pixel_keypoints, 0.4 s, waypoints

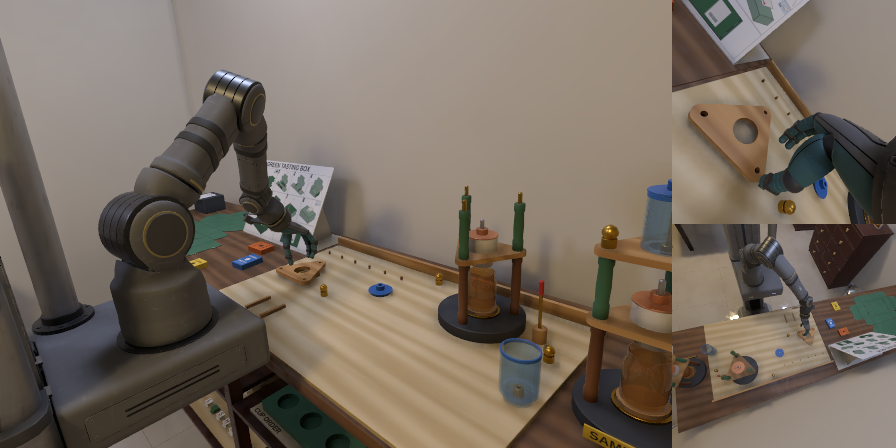R -95 89 1104, 14 96 23, 74 -25 62, 49, tips 13 9 105, 18 70 106, 4 70 105. Base. Camera 492, -8 -95 -30

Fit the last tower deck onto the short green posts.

R451489516446557525465548519t500500500i500500500m500500500 B500500500
